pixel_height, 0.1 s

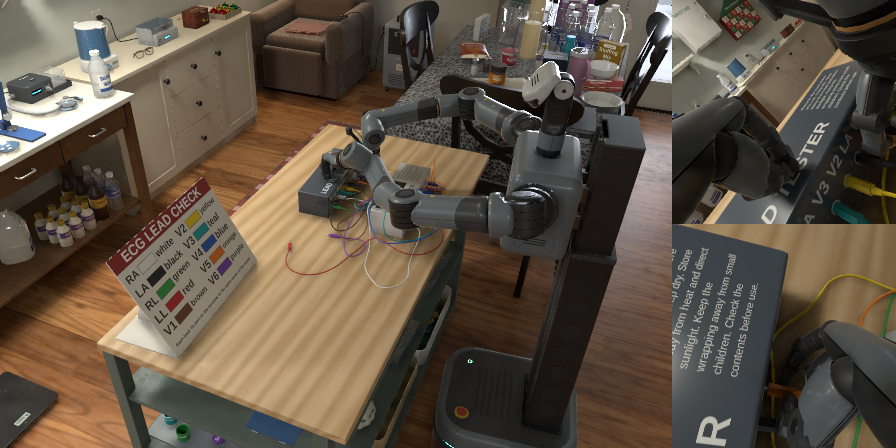R 67 1101 1844, -50 83 -26, 53 52 67, 0, tips 14 36 106, 25 55 109, 6 45 63, -14 43 57. L -10 1030 1776, -16 95 25, 50 30 -81, 0, tips 14 -48 121, 24 -51 125, 6 -53 124, -13 -51 121. Base. Camera 1129, 0 57 82, 100 0 0

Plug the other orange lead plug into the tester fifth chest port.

R353182028500499500500t507513493i499485489m500500500r500500500 L333178082498500498500t506480490i499517492m500511496r500500500 B500500500
